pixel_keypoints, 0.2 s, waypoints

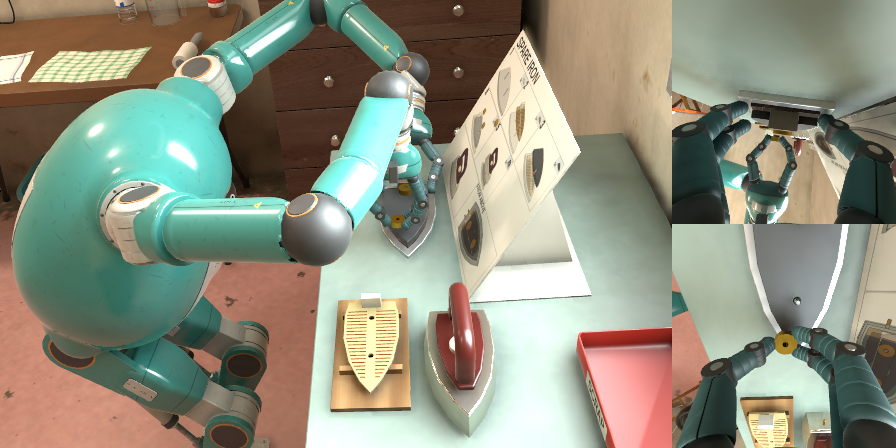R 103 -10 1315, 10 80 59, 99 -5 -9, 16, tips 0 -17 145, 12 17 146, -12 15 146. L 131 -74 1450, -7 96 -27, 100 5 -7, 76, tips 0 47 146, 12 -47 147, -12 -46 146. Base. Camera 830, -9 -80 -59

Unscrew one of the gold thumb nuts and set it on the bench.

R550424486551509491559517482t500512495i500490496m500492497 L571357503590445504547443503t500472496i500541491m500500500 B500500500
